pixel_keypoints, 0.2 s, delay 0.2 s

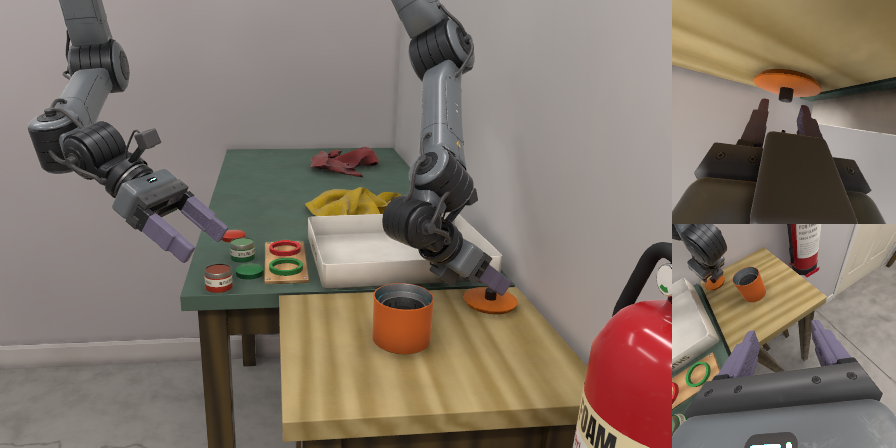R -192 23 844, 77 63 -11, -38 31 -87, 74. L 260 93 993, 71 46 54, -44 -31 84, 43. Base. Camera 464, 1 -94 -34

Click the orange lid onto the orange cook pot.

R304444500 L612546506642581506666603506 B500500500
